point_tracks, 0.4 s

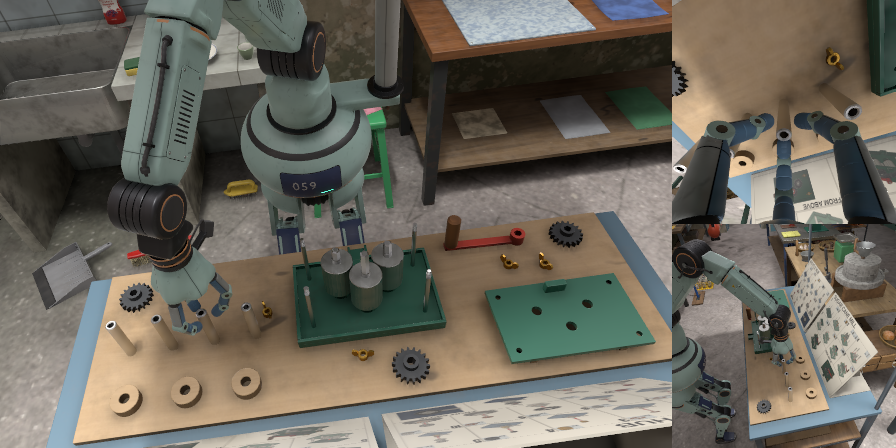R -224 149 829, 8 68 73, 70 49 -53, 28, tips 0 -22 146, 19 11 147, -19 11 147. Base. Camera 795, -8 -67 -74
0: (178.7, 268.3, 0.741)
1: (193.3, 303.9, 0.842)
2: (209.1, 320.5, 0.816)
3: (0.000, -0.022, 0.146)
4: (0.019, 0.011, 0.147)
5: (-0.019, 0.011, 0.147)
base: (0.000, 0.000, 0.000)

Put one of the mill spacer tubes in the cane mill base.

0: (178.5, 268.1, 0.741)
1: (195.4, 306.2, 0.837)
2: (206.5, 317.9, 0.820)
3: (0.000, -0.014, 0.147)
4: (0.013, 0.008, 0.146)
5: (-0.012, 0.008, 0.146)
